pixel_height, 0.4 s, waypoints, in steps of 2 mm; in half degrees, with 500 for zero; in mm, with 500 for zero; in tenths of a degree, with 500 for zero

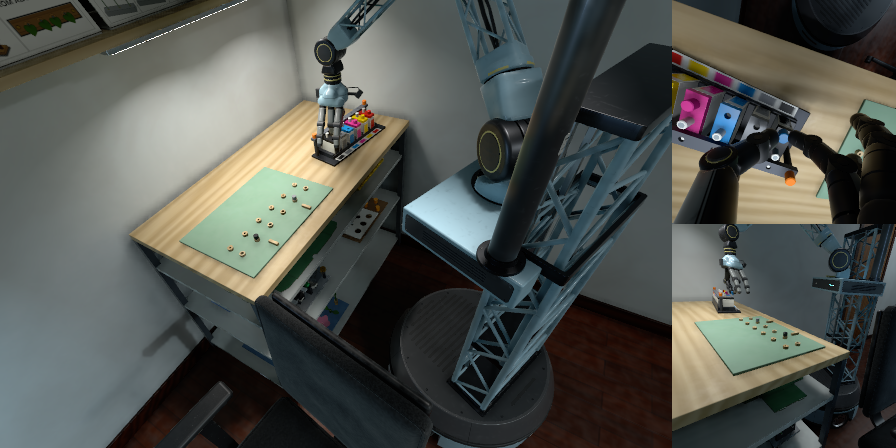R -60 663 1166, -2 100 -7, -30 -7 -95, 10, tips 0 -19 176, 30 95 176, 0 15 178, -30 100 174. Base. Camera 1606, -7 70 71, 100 9 0

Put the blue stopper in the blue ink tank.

R346120471501500500490t500509497i500500500m500486495r500500500 B500500500
